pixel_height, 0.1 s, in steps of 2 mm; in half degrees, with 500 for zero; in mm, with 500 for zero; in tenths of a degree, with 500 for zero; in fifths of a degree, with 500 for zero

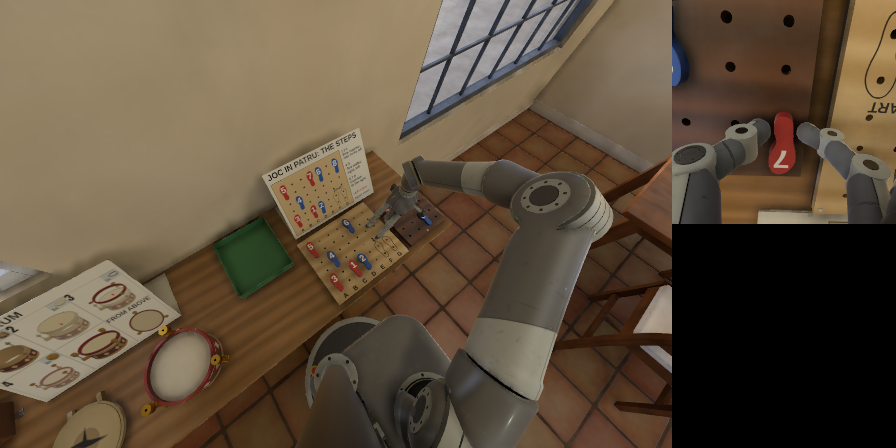R 249 845 477, -2 100 -1, -80 -2 -60, 26, tips 0 -26 176, 30 124 157, 0 23 178, -30 124 157. Base. Head 56 62. Camera 1687, 0 89 46, 100 0 0

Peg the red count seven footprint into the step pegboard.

R394216420500500500499t500500500i500500500m500500500r500500500 B500500500 E499500
